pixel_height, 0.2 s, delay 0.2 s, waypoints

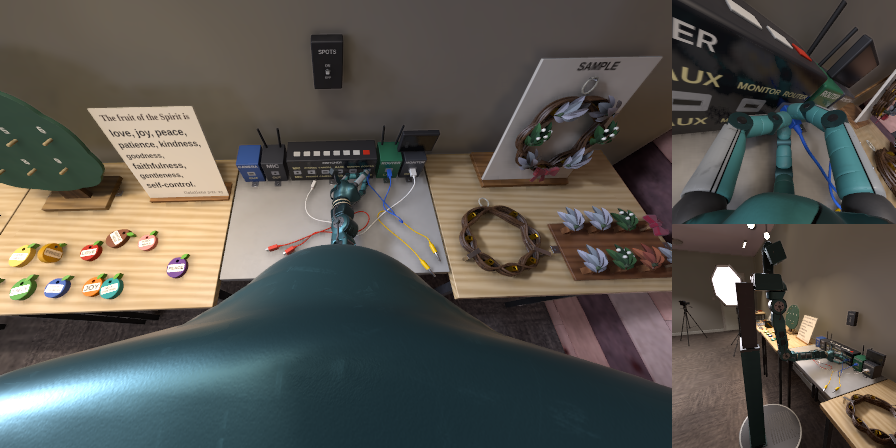R 99 667 521, 57 14 81, 82 -10 -56, 1, tips 0 1 145, 11 7 151, -11 6 151. Base. Head 1 64. Camera 717, 0 90 44, 100 0 0

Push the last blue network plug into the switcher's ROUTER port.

R364170055500500499514t500510493i472484479m528484479 B500500500
